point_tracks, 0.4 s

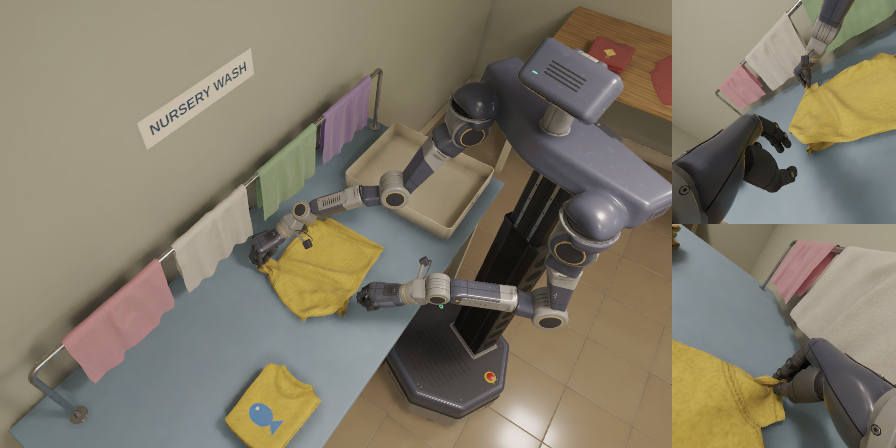R -256 132 1632, -34 70 63, -81 12 -57, 0, tips 14 36 126, 24 50 125, 5 51 127, -10 43 56, -22 42 51. L 104 235 1460, -33 53 78, 93 34 16, 28, tips 15 -25 124, 23 -68 125, 7 -68 125, -10 -40 66, -21 -39 60. Base. Camera 2218, 3 -61 -79
0: (267.7, 238.0, 1.556)
1: (261.4, 261.7, 1.637)
2: (256.0, 262.7, 1.626)
3: (0.014, 0.036, 0.126)
4: (0.024, 0.050, 0.125)
5: (0.005, 0.051, 0.127)
6: (-0.010, 0.043, 0.056)
7: (-0.022, 0.042, 0.051)
10: (385.9, 283.8, 1.366)
11: (376.8, 303.7, 1.464)
12: (362.2, 298.8, 1.456)
13: (0.015, -0.025, 0.124)
14: (0.023, -0.068, 0.125)
15: (0.007, -0.068, 0.125)
16: (-0.010, -0.040, 0.066)
17: (-0.021, -0.039, 0.060)
base: (0.000, 0.000, 0.000)

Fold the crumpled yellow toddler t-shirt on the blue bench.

0: (266.2, 238.9, 1.556)
1: (259.4, 262.4, 1.637)
2: (254.0, 263.3, 1.626)
3: (0.017, 0.062, 0.117)
4: (0.021, 0.042, 0.122)
5: (0.005, 0.040, 0.121)
6: (-0.010, 0.042, 0.056)
7: (-0.021, 0.041, 0.051)
10: (385.8, 283.8, 1.367)
11: (376.7, 303.7, 1.464)
12: (362.1, 298.8, 1.456)
14: (0.024, -0.069, 0.125)
15: (0.007, -0.069, 0.125)
17: (-0.021, -0.039, 0.059)
